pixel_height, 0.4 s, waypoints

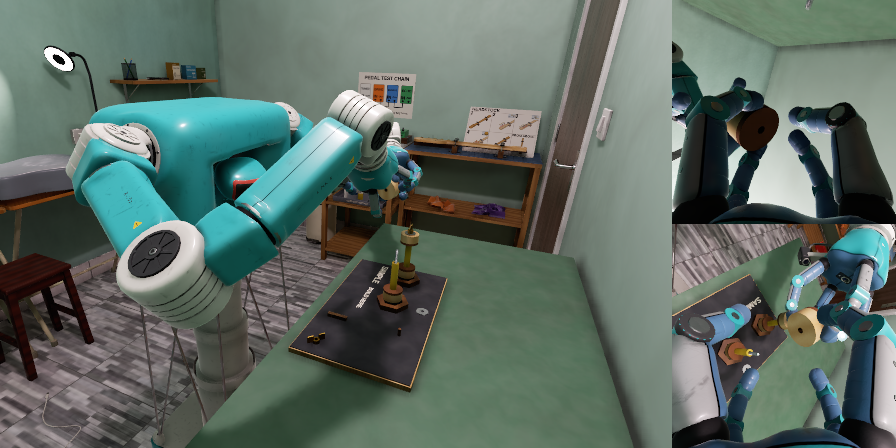R 81 201 679, 23 63 75, 97 -16 -16, 76, tips 0 -45 123, 44 0 123, 0 44 123, -44 0 123. L 135 220 734, 6 33 -94, 44 84 32, 34, tips 0 15 120, 32 0 123, 0 -32 123, -15 0 119. Base. Camera 469, 1 37 93, 100 -3 0

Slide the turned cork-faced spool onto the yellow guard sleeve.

R379197241501497498500t500500500i500500500m500500500r500500500 L399189249500500500486t500500500i487500496m500512497r500500500 B500500500
